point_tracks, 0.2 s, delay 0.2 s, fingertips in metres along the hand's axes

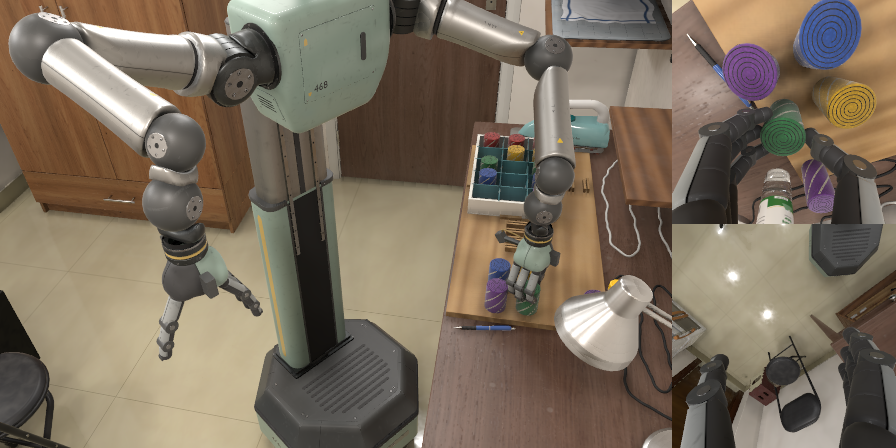R -197 154 953, 7 78 62, 76 -44 47, 126, tips 0 -75 145, 23 74 147, 0 74 147, -23 74 147. L 448 148 1432, 7 79 61, 70 -48 53, 44, tips 0 30 144, 23 -22 146, 0 -32 146, -23 -21 146. Base. Camera 1880, -7 -79 -61
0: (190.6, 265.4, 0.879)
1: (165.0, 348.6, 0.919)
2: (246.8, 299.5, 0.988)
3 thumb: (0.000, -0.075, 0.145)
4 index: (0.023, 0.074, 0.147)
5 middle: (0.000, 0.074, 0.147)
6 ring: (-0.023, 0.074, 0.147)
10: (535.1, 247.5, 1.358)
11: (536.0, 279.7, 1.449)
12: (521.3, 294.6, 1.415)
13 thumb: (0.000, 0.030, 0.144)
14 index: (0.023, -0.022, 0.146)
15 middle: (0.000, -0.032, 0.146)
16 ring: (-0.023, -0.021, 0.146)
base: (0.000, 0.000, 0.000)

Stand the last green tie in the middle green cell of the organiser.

0: (190.6, 265.1, 0.879)
1: (164.9, 348.3, 0.919)
2: (246.7, 299.3, 0.988)
10: (538.7, 218.2, 1.325)
11: (537.7, 254.7, 1.411)
12: (526.2, 266.0, 1.385)
13 thumb: (0.000, 0.016, 0.141)
14 index: (0.023, -0.013, 0.144)
15 middle: (0.000, -0.023, 0.144)
16 ring: (-0.023, -0.012, 0.144)
